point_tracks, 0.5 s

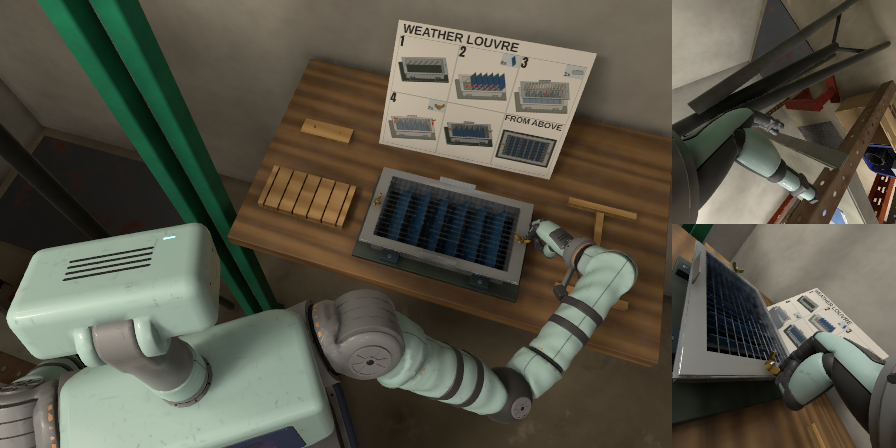R 409 34 1105, -11 17 98, -45 -89 10, 0, tips 18 37 68, 14 45 106, 5 37 63. L -456 227 1289, -56 81 17, 49 49 -72, 81, tips 13 10 103, 18 -89 104, 3 -90 105. Base. Camera 1968, -5 -45 -89
0: (560.5, 230.5, 0.988)
1: (532.7, 243.7, 1.104)
2: (528.0, 235.2, 1.106)
3: (0.018, 0.037, 0.068)
4: (0.014, 0.045, 0.106)
5: (0.005, 0.037, 0.063)
10: (173.0, 276.8, 1.269)
11: (153.0, 329.0, 1.253)
12: (143.4, 303.7, 1.326)
13: (0.013, 0.010, 0.103)
14: (0.018, -0.089, 0.104)
15: (0.003, -0.090, 0.105)
base: (0.000, 0.000, 0.000)

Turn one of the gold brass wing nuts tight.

0: (543.8, 231.5, 0.988)
1: (517.7, 244.6, 1.104)
2: (513.1, 236.1, 1.106)
3: (0.018, 0.037, 0.067)
4: (0.014, 0.039, 0.104)
10: (172.8, 277.2, 1.268)
11: (152.9, 329.3, 1.252)
12: (143.2, 304.0, 1.325)
15: (0.003, -0.089, 0.105)
base: (0.000, 0.000, -0.001)
